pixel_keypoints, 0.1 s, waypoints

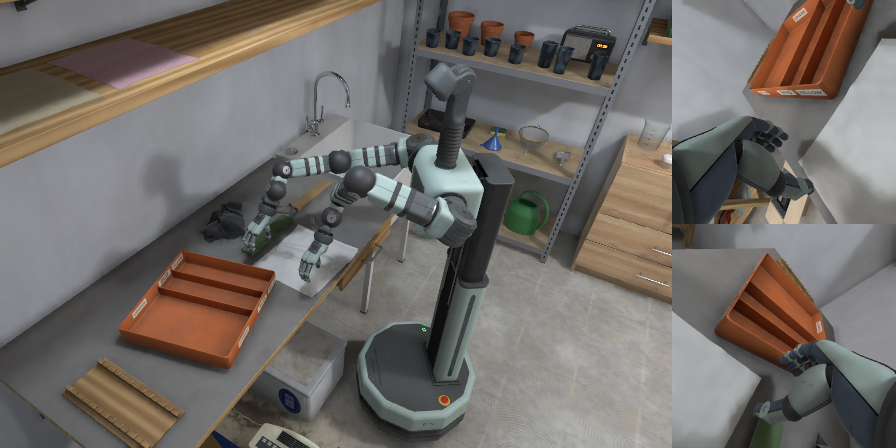R -267 70 1653, -5 78 62, -65 45 -61, 60, tips 12 3 104, 18 76 106, 3 76 105, -11 76 102. L -84 158 1579, 0 80 60, 63 -47 62, 60, tips 12 -3 105, 18 -75 105, 3 -76 105, -11 -76 102. Base. Camera 2039, 3 -78 -62

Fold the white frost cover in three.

R422489501431522499416536503t500500500i500499500m500499500r500499500 L473528501481561499467578503t500500500i500500500m500500500r500500500 B500500500
